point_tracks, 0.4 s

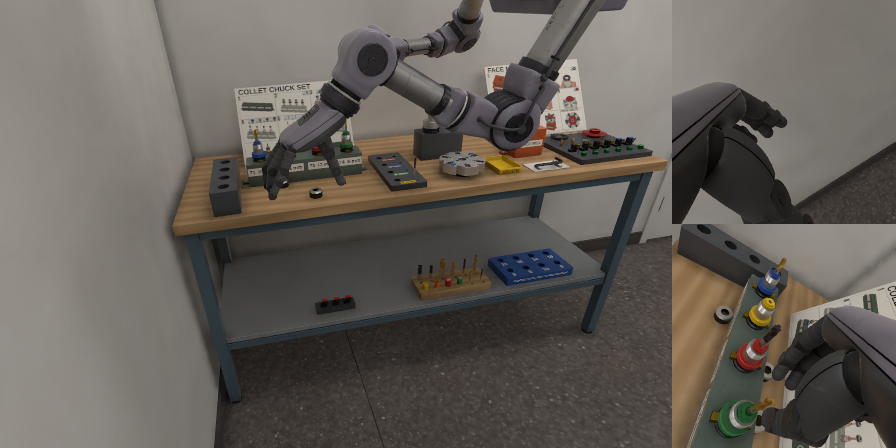R 31 -380 1304, 8 87 49, -99 3 10, 26, tips 15 26 124, 22 68 125, 5 67 126, -11 40 66, -27 38 59. L -50 -70 679, 5 87 49, 98 -13 12, 96, tips 15 12 123, 26 -105 124, 5 -106 125, -16 -106 122, -40 -102 103. Base. Camera 1357, -5 -87 -49
0: (341.8, 68.8, 1.245)
1: (351.3, 107.0, 1.301)
2: (337.3, 107.8, 1.306)
3: (0.015, 0.026, 0.124)
4: (0.022, 0.068, 0.125)
5: (0.005, 0.067, 0.126)
6: (-0.011, 0.040, 0.066)
7: (-0.027, 0.038, 0.059)
10: (299.2, 111.4, 0.620)
11: (339.1, 178.1, 0.686)
12: (271.9, 185.8, 0.672)
13: (0.015, 0.012, 0.123)
14: (0.026, -0.105, 0.124)
15: (0.005, -0.106, 0.125)
16: (-0.016, -0.106, 0.122)
17: (-0.040, -0.102, 0.103)
base: (0.000, 0.000, 0.000)

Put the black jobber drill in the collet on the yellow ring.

0: (355.8, 66.1, 1.209)
1: (367.4, 104.9, 1.264)
2: (352.6, 107.1, 1.264)
4: (0.022, 0.069, 0.125)
7: (-0.027, 0.037, 0.058)
10: (299.3, 111.4, 0.620)
11: (339.2, 178.2, 0.686)
12: (271.9, 185.8, 0.672)
